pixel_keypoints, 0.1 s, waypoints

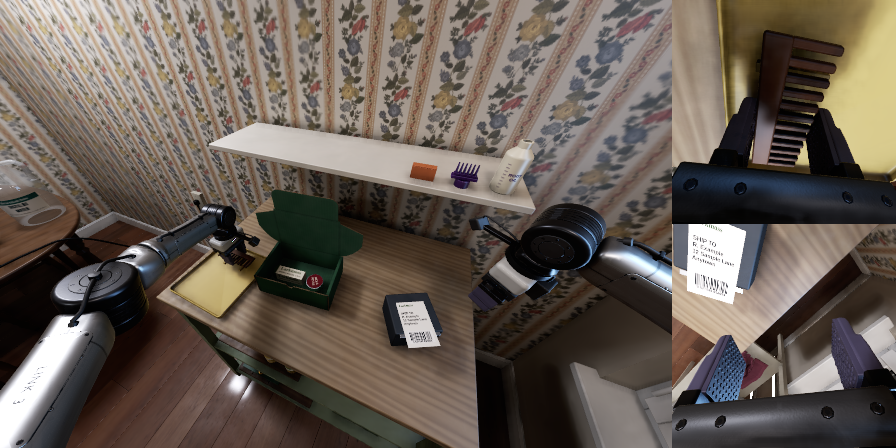R 316 128 448, -1 64 77, 83 -42 36, 80. L -353 109 784, -1 76 65, -43 59 -68, 47. Base. Camera 634, 0 -76 -65

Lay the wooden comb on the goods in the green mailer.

R697546500641614501669575500 L387488431393539441405522436 B501500500
